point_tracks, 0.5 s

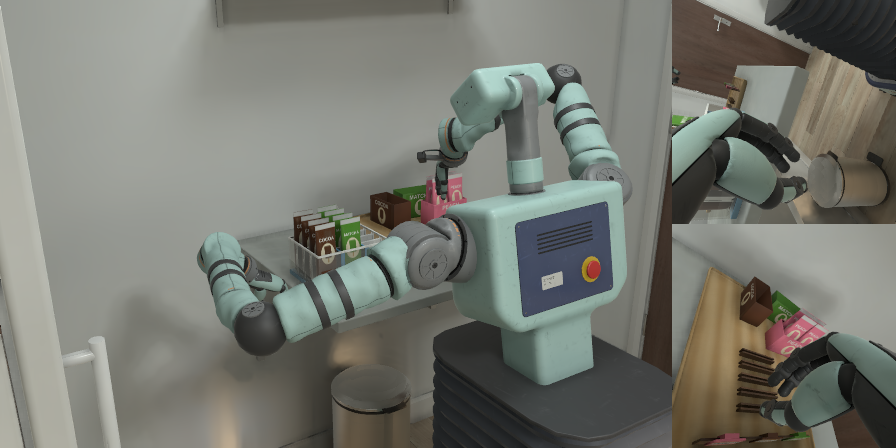R 259 -75 1698, 2 91 41, 3 -41 91, 13, tips 13 26 105, 20 53 105, 5 52 105. L -140 185 1537, 0 76 65, -96 19 -22, 13, tips 12 -27 104, 21 -53 105, 5 -52 105. Base. Camera 701, -2 -94 -33
0: (444.0, 144.6, 1.649)
1: (442.4, 194.5, 1.682)
2: (440.9, 189.5, 1.713)
3: (0.013, 0.026, 0.105)
4: (0.020, 0.053, 0.105)
5: (0.005, 0.052, 0.105)
10: (267.9, 268.0, 1.460)
11: (264.0, 308.9, 1.534)
12: (278.8, 305.6, 1.541)
13: (0.012, -0.027, 0.104)
14: (0.021, -0.053, 0.105)
15: (0.005, -0.052, 0.105)
base: (0.000, 0.000, 0.000)

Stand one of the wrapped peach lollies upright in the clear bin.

0: (445.3, 139.8, 1.697)
1: (444.2, 188.5, 1.730)
2: (441.6, 183.7, 1.761)
5: (0.005, 0.053, 0.105)
10: (267.9, 268.0, 1.460)
11: (263.8, 308.9, 1.534)
12: (278.9, 305.6, 1.541)
15: (0.005, -0.053, 0.105)
